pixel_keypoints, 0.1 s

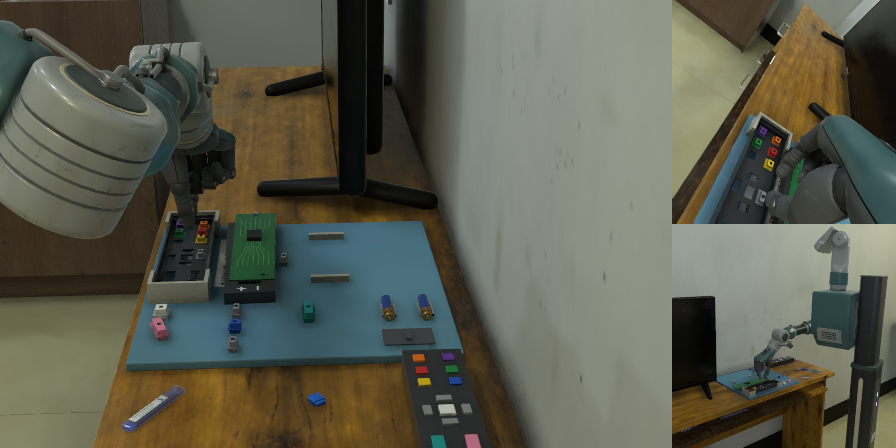R -170 -14 1152, 2 90 44, 2 -45 90, 6, tips 15 32 124, 16 62 125, 7 43 73, -10 41 65, -21 39 59. Base. Camera 516, -1 -92 -39

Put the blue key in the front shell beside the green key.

R358356456364516456368497461t500499500i500499500m500500501r500499501l500500500 B500500500
